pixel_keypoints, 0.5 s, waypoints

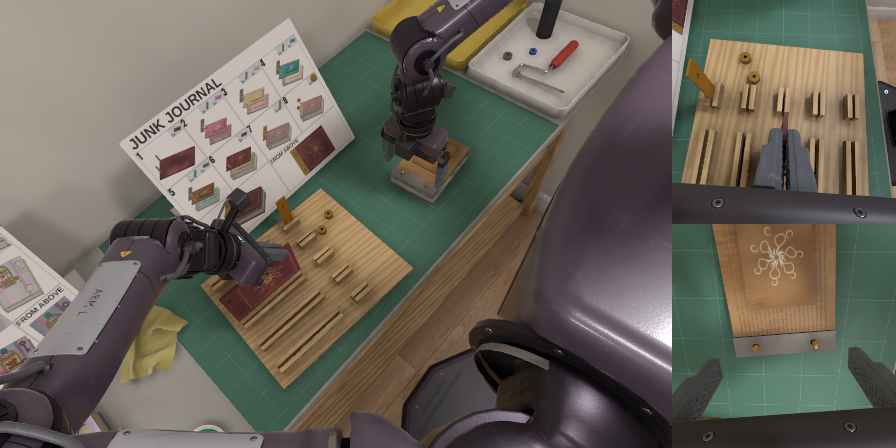R 157 -114 926, 11 51 86, 78 49 -39, 110. L -101 49 787, 53 6 85, 66 59 -46, 3. Base. Camera 831, -13 -51 -85

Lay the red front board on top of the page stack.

R568366377522394382582450417 L365475371430491386423482386 B500500500
